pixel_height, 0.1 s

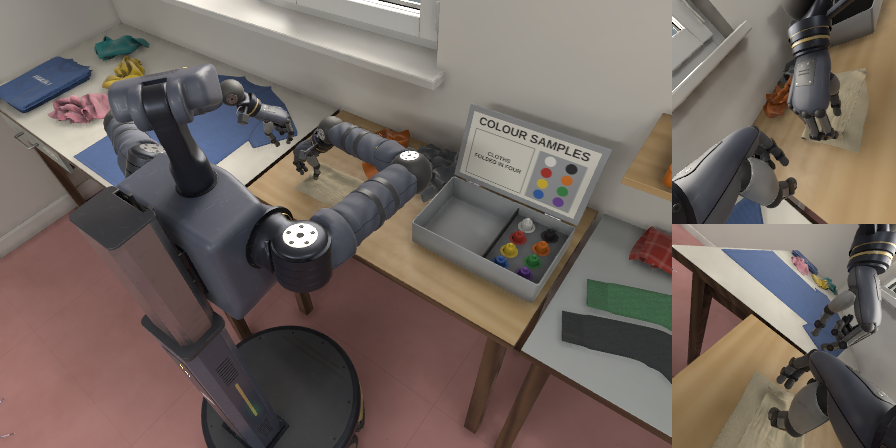R -190 957 1067, -1 100 1, -77 -1 64, 34, tips 15 21 124, 23 70 126, 6 70 125, -10 40 66, -22 39 59. L -269 905 1161, 2 100 0, -98 2 -21, 9, tips 15 -30 124, 15 -64 125, 6 -44 74, -10 -40 66, -21 -39 59. Base. Camera 1006, -8 75 66, 99 11 0

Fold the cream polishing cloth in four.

R307173043500500500492t500504500i500496500m500496500r499500500l500500500 L282140102500500500499t500500500i500500500m500500500r500500500l501500499 B500500500
